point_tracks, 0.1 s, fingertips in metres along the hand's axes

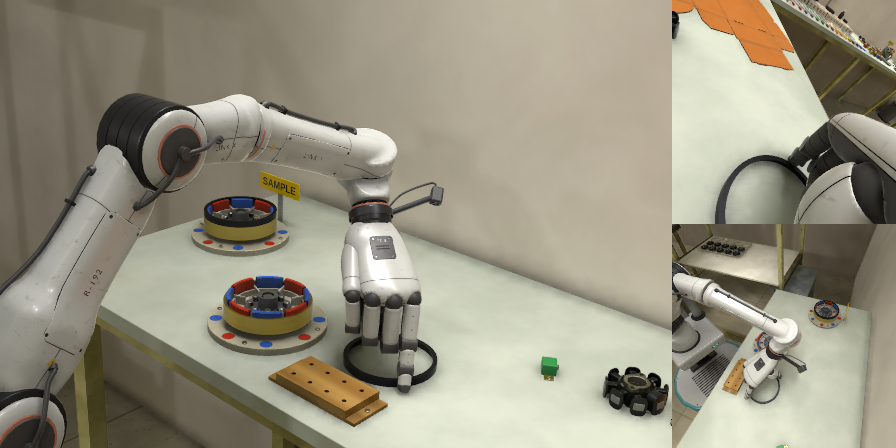R 82 192 1351, -3 93 36, 19 36 -91, 98, tips 21 -16 175, 21 145 177, 9 62 105, -14 57 94, -30 55 84. Base. Camera 1544, 4 -93 -37
0: (394.8, 278.8, 1.307)
1: (380.8, 333.4, 1.404)
2: (400.3, 372.8, 1.297)
3 thumb: (0.021, -0.016, 0.175)
4 index: (0.021, 0.145, 0.177)
5 middle: (0.009, 0.062, 0.105)
6 ring: (-0.014, 0.057, 0.094)
7 little: (-0.030, 0.055, 0.084)
base: (0.000, 0.000, 0.000)

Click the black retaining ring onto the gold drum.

0: (394.1, 281.2, 1.308)
1: (380.0, 335.9, 1.406)
2: (399.6, 375.2, 1.297)
3 thumb: (0.021, -0.011, 0.176)
4 index: (0.022, 0.149, 0.176)
6 ring: (-0.014, 0.057, 0.093)
7 little: (-0.029, 0.055, 0.084)
